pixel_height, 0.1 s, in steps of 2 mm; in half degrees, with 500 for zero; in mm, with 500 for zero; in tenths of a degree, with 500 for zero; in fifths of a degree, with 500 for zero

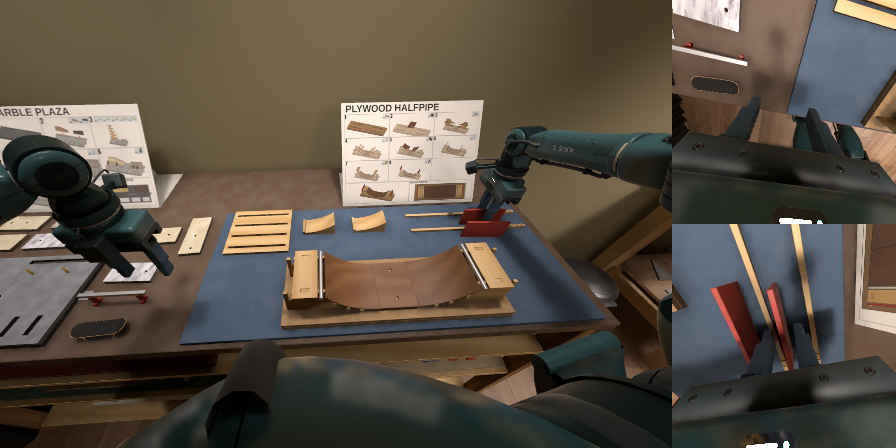R 414 460 508, 0 100 0, -2 0 100, 26. L -339 366 255, 1 100 0, 100 -1 5, 60. Base. Head -15 45. Camera 1378, 0 71 71, 100 0 0

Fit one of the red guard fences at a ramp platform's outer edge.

R484211459500500500475 L145268506 B500500500
